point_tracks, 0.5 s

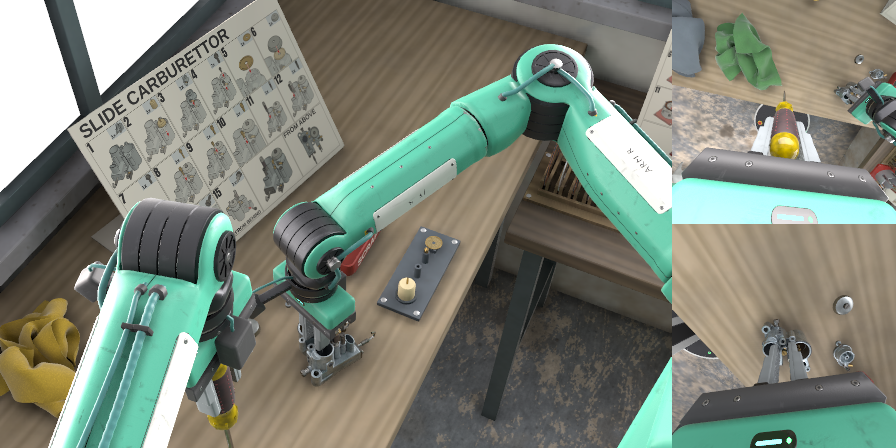R -28 154 1167, 1 65 76, -69 -55 48, 14. L -113 157 815, 5 67 74, 41 -70 59, 31. Base. Camera 1053, -1 -65 -76
0: (312.3, 282.8, 1.076)
1: (323.1, 341.9, 1.159)
2: (306.6, 326.9, 1.175)
10: (195.9, 312.8, 0.725)
11: (230.4, 364.7, 0.830)
12: (204.8, 407.2, 0.800)
base: (0.000, 0.000, 0.000)

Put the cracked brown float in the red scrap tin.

0: (313.0, 267.5, 1.053)
1: (327.4, 333.2, 1.131)
2: (302.5, 311.0, 1.155)
10: (196.0, 312.4, 0.725)
11: (222.9, 376.9, 0.820)
12: (212.8, 393.7, 0.808)
